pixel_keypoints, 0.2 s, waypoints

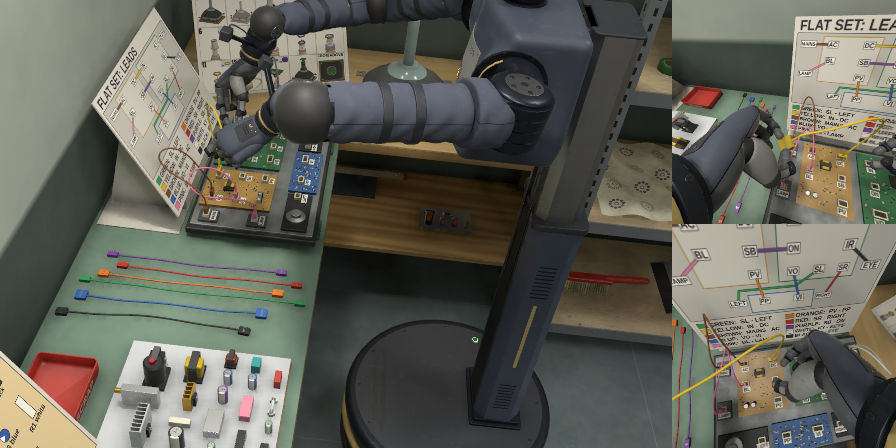R -225 -227 1706, 4 99 11, -77 -4 64, 11, tips 15 29 124, 15 66 125, 6 44 74, -10 41 66, -21 39 60. L -210 -142 1571, -21 34 92, 90 -31 32, 8, tips 18 -32 106, 17 -65 107, 6 -45 62, -10 -43 56, -22 -42 51. Base. Camera 1899, 7 -75 -65

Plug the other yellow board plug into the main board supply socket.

R399260479409340465400346472t500499500i500500500m500500500l499500500 L412350503405390500396393501t500496498i501505498m500500500r500501500l500500500 B500500500
